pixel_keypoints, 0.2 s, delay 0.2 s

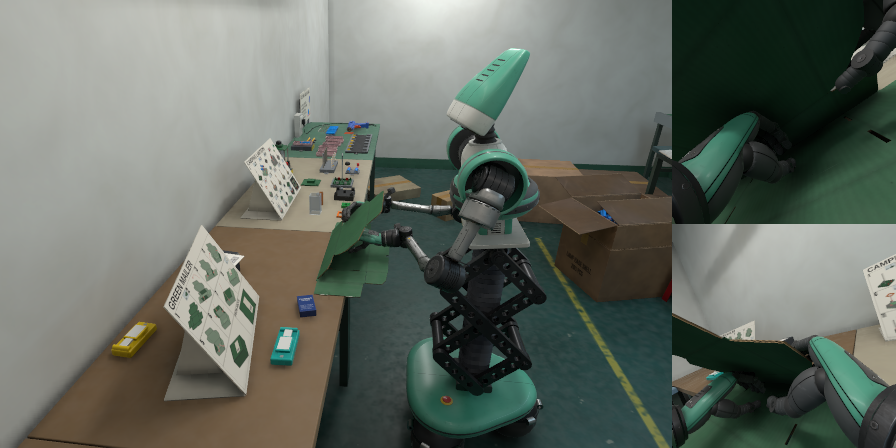R 80 -13 1808, -24 66 -71, -89 -44 -12, 56, tips 15 11 125, 21 82 125, 4 82 125, -12 84 121, -28 85 109. L 48 90 1728, -70 61 38, 71 68 20, 14, tips 16 -32 125, 21 -61 125, 4 -61 125, -12 -62 122, -28 -64 109. Base. Camera 824, 0 -91 -41

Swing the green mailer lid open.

R528472504531510508513493503t500500500i500500500m500501500r499497500l500500500 L555504495536538496527527494t498509501i500500500m500500500r500500500 B500500500
